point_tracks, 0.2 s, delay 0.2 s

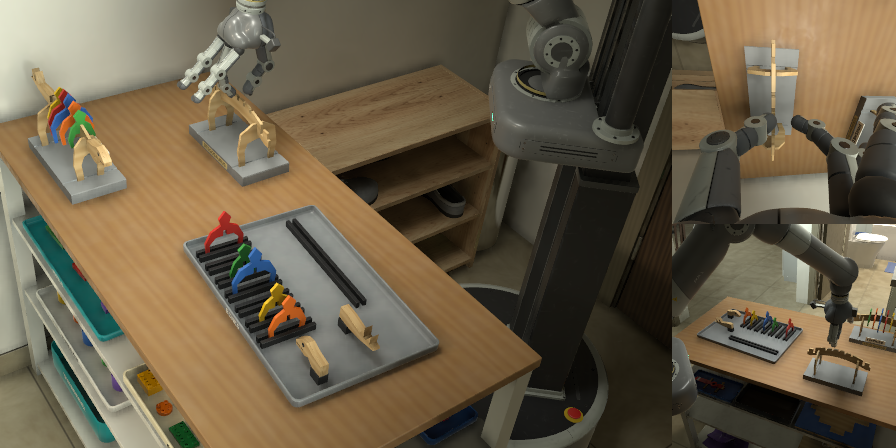R -204 -292 1863, -18 81 56, -79 22 -57, 19, tips 0 -22 175, 30 120 161, 0 20 178, -30 119 162. Camera 1127, 9 -78 -62
0: (246.0, 33.1, 1.796)
1: (246.7, 84.3, 1.874)
2: (231.1, 86.7, 1.852)
3: (0.000, -0.022, 0.175)
4: (0.030, 0.120, 0.161)
5: (0.000, 0.020, 0.178)
6: (-0.030, 0.119, 0.162)

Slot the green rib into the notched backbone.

0: (246.6, 56.1, 1.719)
1: (251.8, 107.7, 1.803)
2: (228.3, 111.9, 1.773)
3: (0.000, -0.030, 0.175)
4: (0.030, 0.126, 0.156)
5: (0.000, 0.028, 0.178)
6: (-0.030, 0.124, 0.158)
